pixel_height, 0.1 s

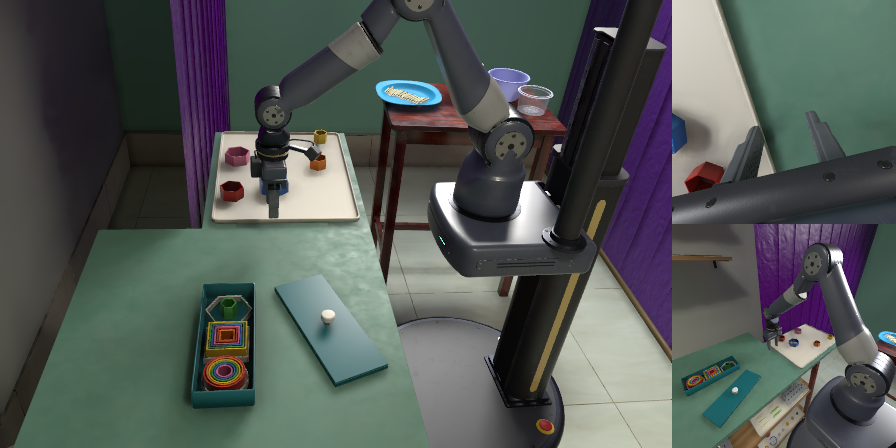R -96 678 1067, 0 100 0, 17 0 -98, 48. Base. Camera 754, 3 56 83, 100 -6 0

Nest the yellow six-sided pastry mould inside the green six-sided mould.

R278192076501499500500 B500500500
